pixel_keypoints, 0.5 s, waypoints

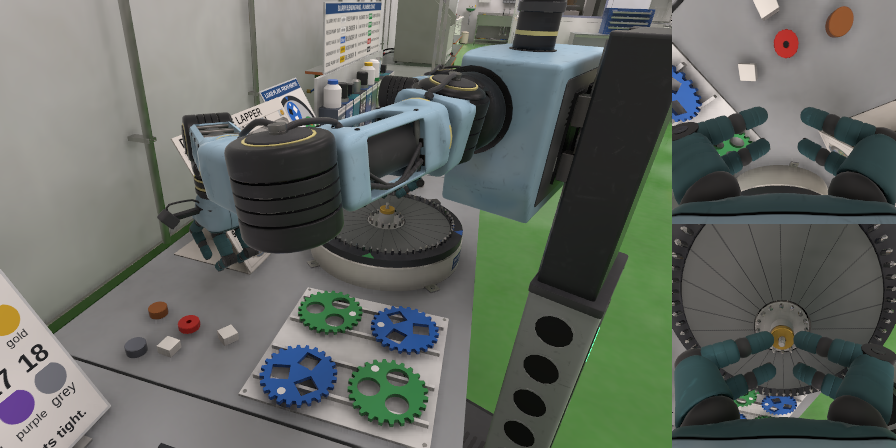R 116 -57 939, -3 88 47, 100 -1 8, 16, tips 19 -16 109, 19 16 109, -19 17 108, -19 -16 108. L -187 68 727, -2 88 47, -65 -37 66, 28, tips 19 22 109, 19 -22 109, -19 -22 109, -19 22 109. Base. Camera 503, 3 -88 -47

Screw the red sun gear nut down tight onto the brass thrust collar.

R572343588557418583576419583t500495501i500505501m500504501r500495501 L341543481339627474364642491t500500500i500500500m500500500r500500500 B500500500
